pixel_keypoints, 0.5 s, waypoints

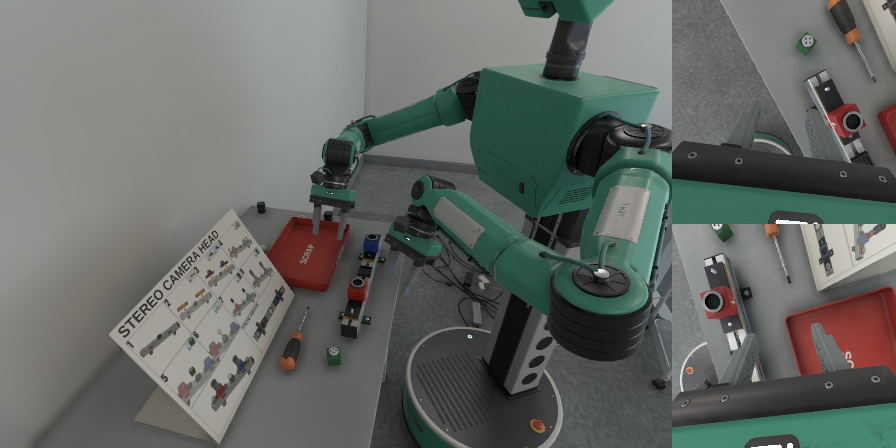R -22 23 1006, -15 98 15, -94 -19 30, 59. L 131 128 837, -33 91 26, -61 -42 67, 50. Base. Camera 744, -1 -84 -54

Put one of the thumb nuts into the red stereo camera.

R497444500 L579512500 B500500332
